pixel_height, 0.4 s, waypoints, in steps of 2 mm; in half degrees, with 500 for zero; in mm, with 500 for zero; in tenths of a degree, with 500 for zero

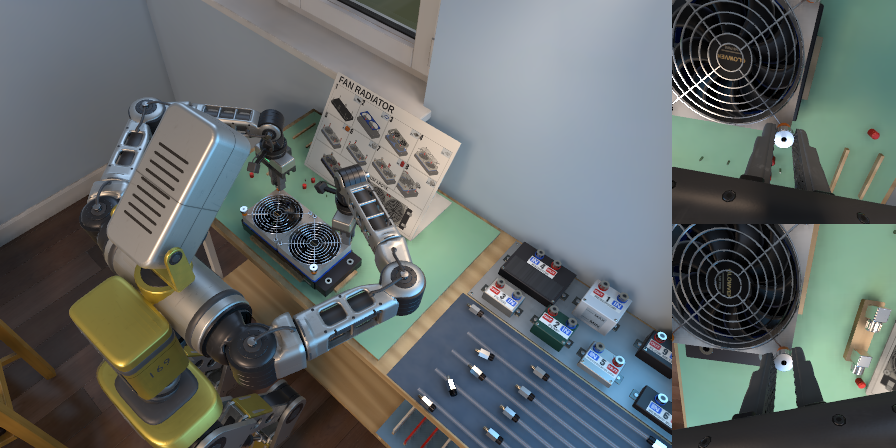R 36 1054 784, 0 100 -1, 38 1 92, 18. L -156 1055 968, 0 100 0, -69 0 72, 19. Base. Camera 1938, 0 79 62, 100 0 0

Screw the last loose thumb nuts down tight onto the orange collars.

R348235442500513500515 L277182442500513500515
